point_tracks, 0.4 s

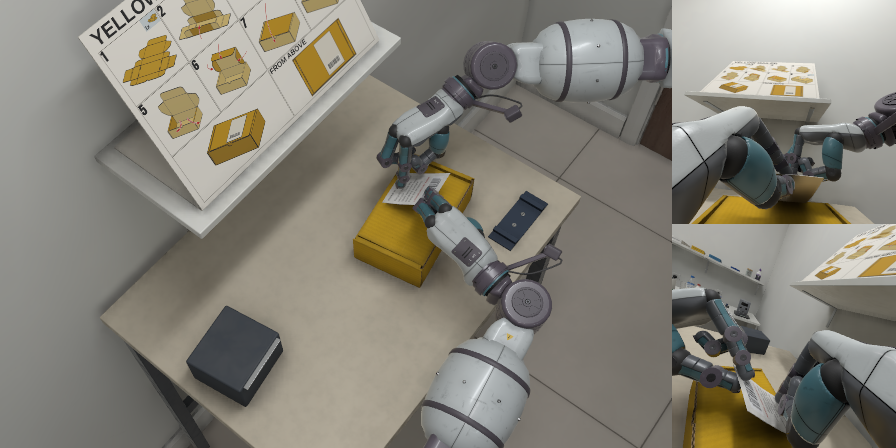R 118 -82 1493, -27 78 57, -85 8 -51, 0, tips 29 54 100, 26 59 153, 8 54 93. L 166 -46 1439, -30 -54 79, 71 43 56, 0, tips 22 -45 152, 26 -61 154, 9 -56 78. Base. Camera 1338, -5 -53 -85
0: (422.3, 121.3, 1.425)
1: (405.0, 177.3, 1.498)
2: (396.0, 177.9, 1.488)
3: (0.029, 0.054, 0.100)
4: (0.026, 0.059, 0.153)
5: (0.008, 0.054, 0.093)
10: (459.3, 234.3, 1.345)
11: (434.1, 199.0, 1.445)
12: (426.6, 193.9, 1.434)
13: (0.022, -0.045, 0.152)
14: (0.026, -0.061, 0.154)
15: (0.009, -0.056, 0.078)
base: (0.000, 0.000, 0.000)

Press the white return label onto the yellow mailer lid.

0: (426.0, 125.6, 1.431)
1: (408.7, 181.2, 1.505)
2: (399.7, 181.8, 1.495)
3: (0.030, 0.055, 0.100)
4: (0.026, 0.060, 0.153)
10: (462.6, 241.5, 1.356)
11: (437.3, 205.9, 1.456)
12: (429.9, 200.9, 1.445)
13: (0.023, -0.052, 0.150)
14: (0.026, -0.055, 0.152)
15: (0.009, -0.056, 0.079)
